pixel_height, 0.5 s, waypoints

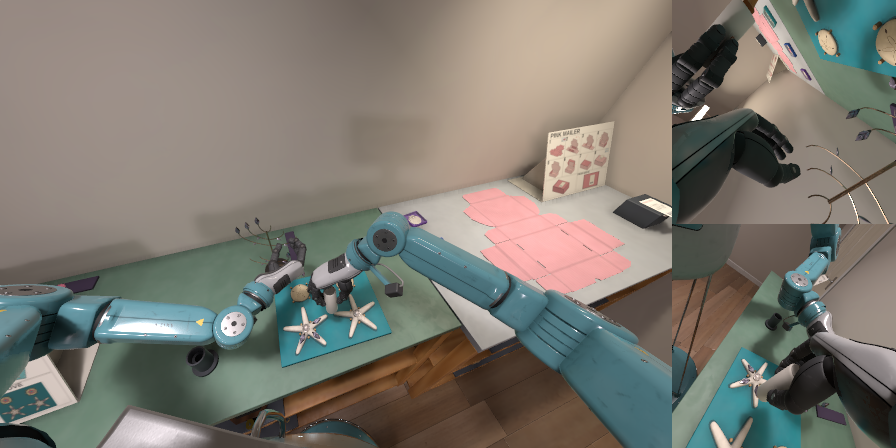R -13 483 249, -2 100 -5, -100 -2 -2, 21, tips 15 27 124, 21 63 126, 4 62 125. L -130 447 378, -22 5 97, -97 7 -22, 18, tips 15 -30 125, 21 -63 126, 4 -63 125. Base. Head 10 44. Camera 648, 0 70 72, 100 0 0

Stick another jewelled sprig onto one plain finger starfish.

R293319123498466502485t501508498i500493498m500498499 L294270097489537504499t500499500i500500500 B500500500
